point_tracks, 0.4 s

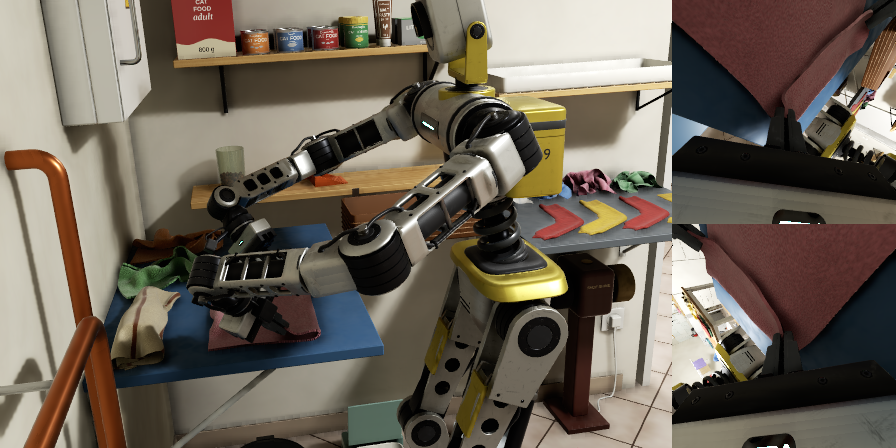R -124 117 1439, 58 78 -21, -52 55 65, 3. L -101 185 1229, 48 48 74, 40 -86 30, 3. Base. Camera 588, -5 -95 -31
0: (244.8, 233.7, 1.464)
1: (278.9, 275.5, 1.432)
2: (273.9, 281.0, 1.447)
10: (240.7, 299.0, 1.141)
11: (281.8, 319.6, 1.233)
12: (276.4, 331.0, 1.226)
base: (0.000, 0.000, 0.000)

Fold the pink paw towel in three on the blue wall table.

0: (238.7, 234.5, 1.463)
1: (272.6, 276.6, 1.433)
2: (268.3, 281.4, 1.446)
10: (234.8, 299.9, 1.141)
11: (275.7, 320.9, 1.233)
12: (271.0, 331.0, 1.227)
